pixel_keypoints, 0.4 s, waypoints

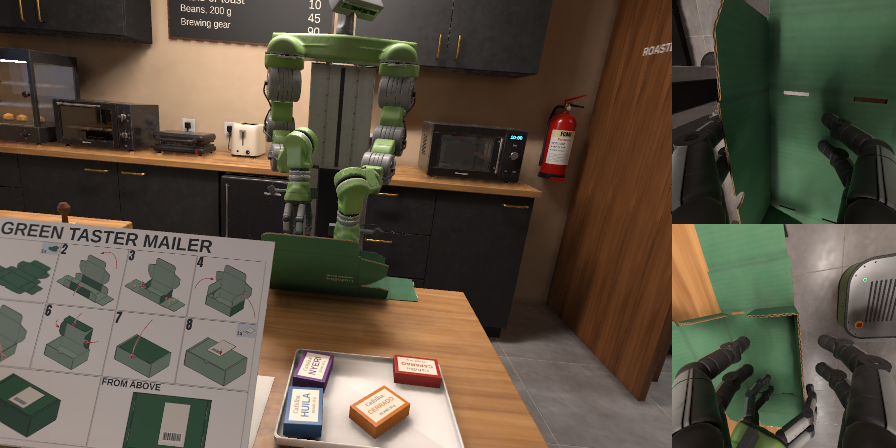R -108 30 1150, -4 99 11, 15 -10 98, 76, tips 18 -46 147, 18 46 147, -18 46 147, -18 -46 147. L 21 121 1143, -7 86 51, -7 50 -86, 84, tips 18 49 147, 18 -50 147, -18 -50 147, -18 50 147. Base. Camera 1243, 8 -96 -28

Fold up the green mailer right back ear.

R461495493456565499462549506t500500500i500500500m500500500r500499500 L510512506506585505508548510t501501500i500500500m500500500r500502501
